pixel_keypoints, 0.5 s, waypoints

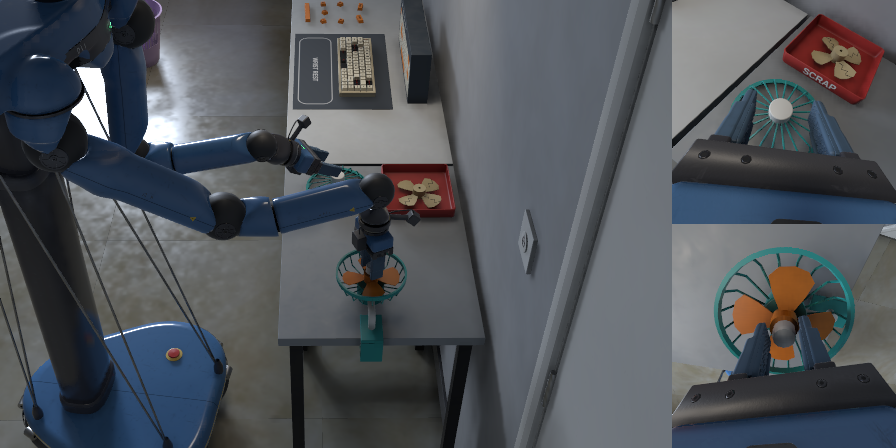R 80 96 1959, -2 74 68, 41 62 -67, 36. L -17 -156 2262, 73 15 67, 48 59 -65, 62. Camera 2251, 1 -74 -67

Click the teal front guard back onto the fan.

R537504500523557495546568505 L457395500
